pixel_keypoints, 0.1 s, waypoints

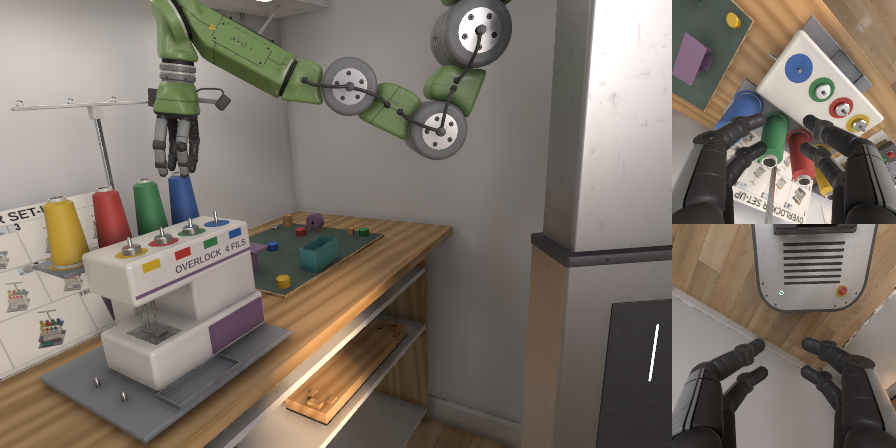R 587 257 1092, 7 96 28, -100 7 0, 40, tips 18 -28 146, 18 28 147, -18 28 147, -18 -28 147. L -291 -105 812, -10 95 28, 9 29 -95, 41, tips 18 28 147, 18 -29 147, -18 -28 146, -18 28 147. Base. Camera 1236, -7 -96 -27

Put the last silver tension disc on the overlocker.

R739586500749652500722654500i500500500m500500500r500500500 L345307521342409525343401514i500500500m500501500r500500500 B500500500
